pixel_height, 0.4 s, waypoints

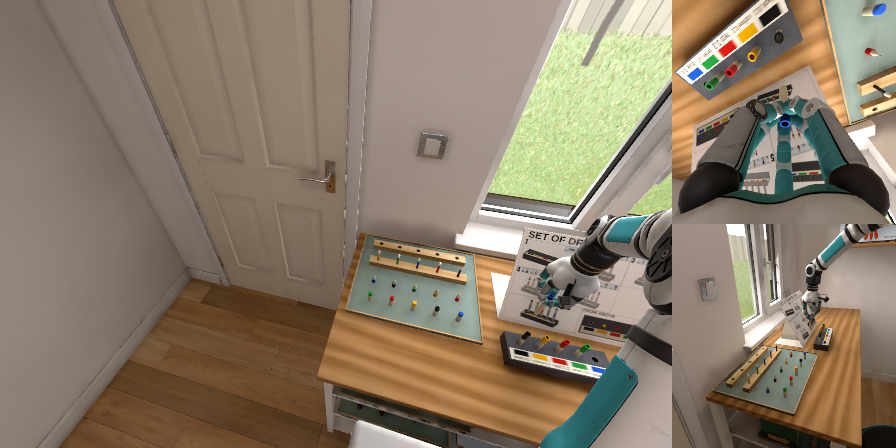R 568 665 424, 1 100 5, 13 -5 99, 8, tips 0 -9 147, 11 -3 147, 8 10 147, -8 11 147, -11 -4 147. Base. Camera 845, 0 68 73, 100 0 0

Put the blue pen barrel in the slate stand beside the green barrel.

R622332180498500500492t500508496i494502497m492490492r506491494l506504496 B500500500
